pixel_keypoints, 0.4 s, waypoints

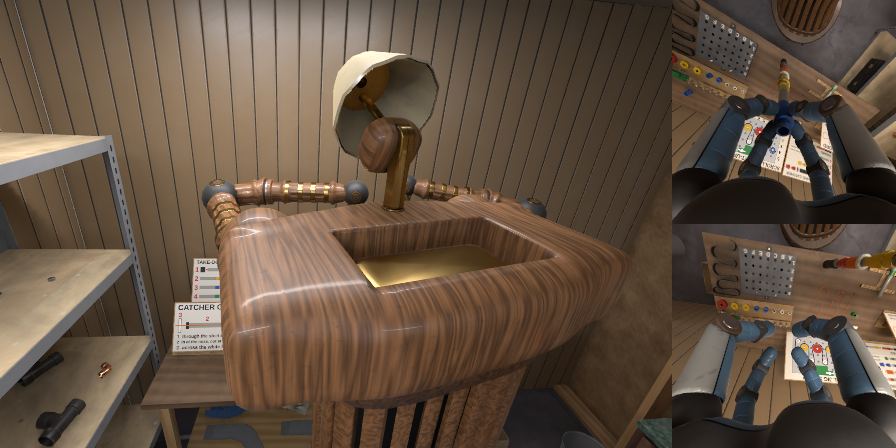R 234 121 1244, -6 92 38, -84 -25 47, 41, tips 0 -31 178, 29 0 177, 0 29 177, -29 0 177. L 46 164 1094, -6 92 39, -19 37 -91, 26, tips 0 22 178, 23 0 178, 0 -23 178, -22 0 178. Base. Camera 1127, 5 -92 -39

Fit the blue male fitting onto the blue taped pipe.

R567518567571558571554553562t500498502i504500502m500503502r496500502 L515514495511570484514555505t500512501i512500500m500488500r487500500 B500500500
